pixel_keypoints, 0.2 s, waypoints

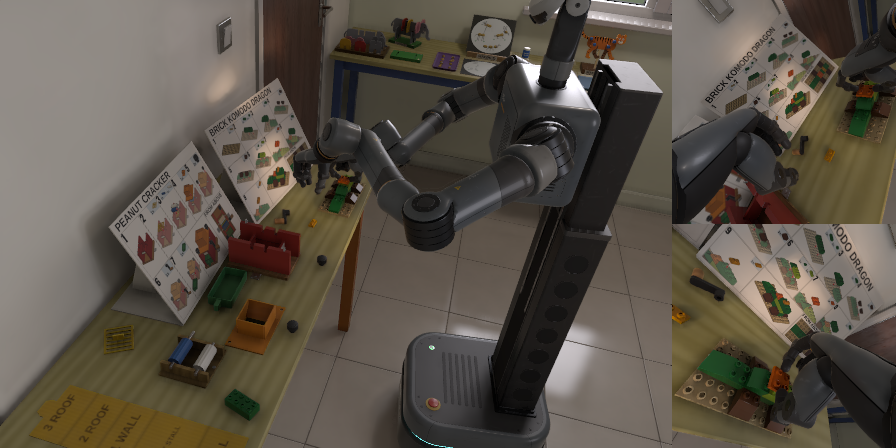R 27 -137 1738, -2 68 73, -89 -35 30, 14, tips 17 24 108, 26 66 109, 6 44 67, -13 41 59. L -63 -103 1502, -8 81 59, 67 48 -57, 30, tips 17 -24 123, 26 -70 125, 6 -70 124, -13 -40 66. Camera 977, 7 -81 -59

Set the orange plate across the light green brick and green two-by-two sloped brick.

R509385502511433502505429500t500503498i500495498m500500499r500500500 L478379500482447499468433502t500501500i500500500m500500500r500500500
